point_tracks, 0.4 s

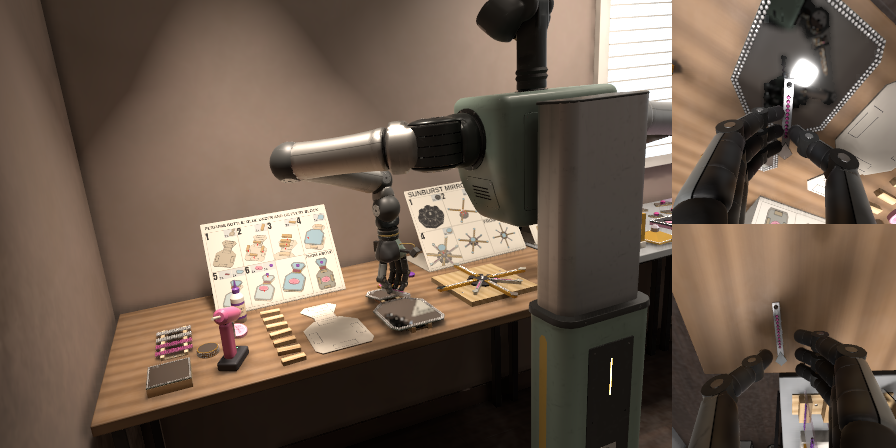R 746 98 1525, 10 96 25, -37 -19 91, 25, tips 0 -22 145, 23 20 147, 0 20 146, -23 20 147. L 162 181 1373, 10 96 24, -70 24 -67, 4, tips 0 14 144, 23 -8 146, 0 -8 146, -23 -8 146. Base. Camera 605, -10 -96 -25
0: (569.1, 217.4, 1.496)
1: (574.1, 255.5, 1.505)
2: (562.8, 252.0, 1.546)
3: (0.000, -0.022, 0.145)
4: (0.023, 0.020, 0.147)
5: (0.000, 0.020, 0.146)
6: (-0.023, 0.020, 0.147)
10: (388.3, 246.2, 1.344)
11: (388.8, 287.4, 1.365)
12: (394.0, 284.6, 1.381)
13: (0.000, 0.014, 0.144)
14: (0.023, -0.008, 0.146)
15: (0.000, -0.008, 0.146)
16: (-0.023, -0.008, 0.146)
base: (0.000, 0.000, 0.000)

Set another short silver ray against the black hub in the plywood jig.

0: (569.3, 217.4, 1.496)
1: (574.2, 255.5, 1.505)
2: (562.9, 252.0, 1.546)
10: (413.0, 238.2, 1.396)
11: (413.9, 277.8, 1.418)
12: (417.2, 275.5, 1.433)
13: (0.000, -0.010, 0.132)
14: (0.023, 0.006, 0.140)
15: (0.000, 0.004, 0.141)
16: (-0.023, 0.005, 0.141)
